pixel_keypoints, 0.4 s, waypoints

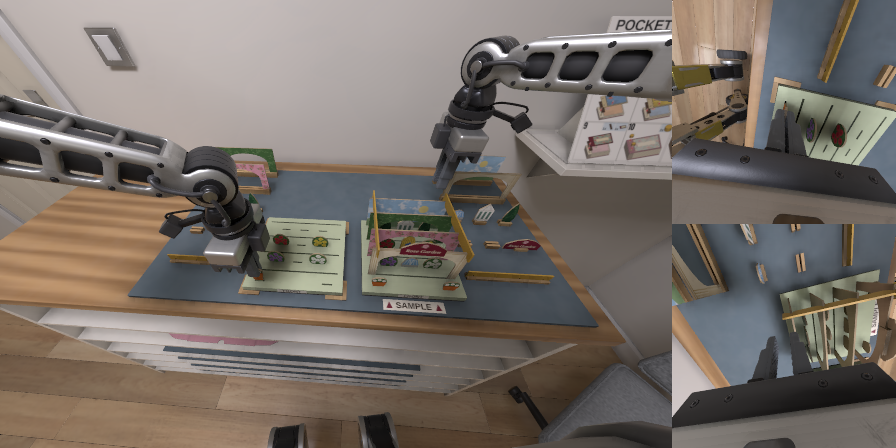R 226 -96 485, -2 70 72, -7 72 -69, 18. L -158 87 433, 0 70 71, 7 -71 70, 2. Base. Head -6 46. Camera 1299, 0 -70 -72

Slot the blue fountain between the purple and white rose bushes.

R655372588627439571632453575 L398501500419561495416571504 B500500500
